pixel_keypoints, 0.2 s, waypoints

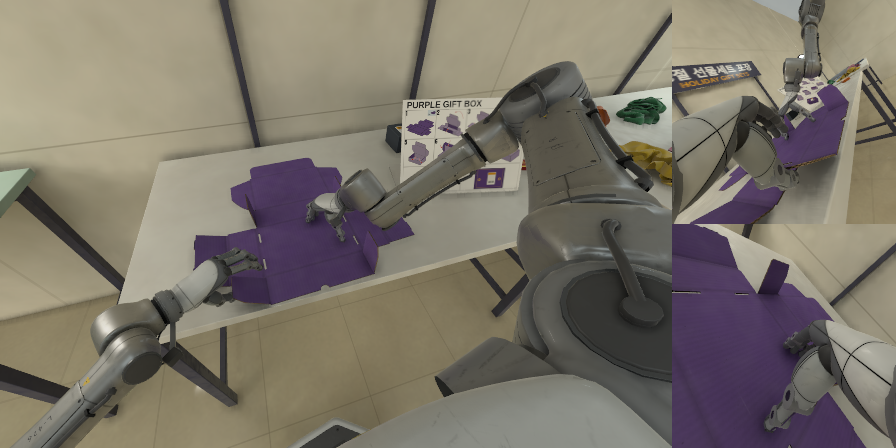R -34 14 784, -2 67 74, -74 -51 44, 104, tips 8 -13 132, 25 113 135, 7 112 135, -11 113 132. L -206 131 614, 45 16 88, -50 86 9, 64, tips 12 -11 134, 25 -91 135, 7 -91 135, -11 -92 131. Base. Head -27 46. Camera 1387, 0 -70 -72

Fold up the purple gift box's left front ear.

R488467517502526516475497512t501507502i500499501m499502502r500500500 L377564474414587478430544479t500499500i500500500m500500500r500500500 B500500500 E501500
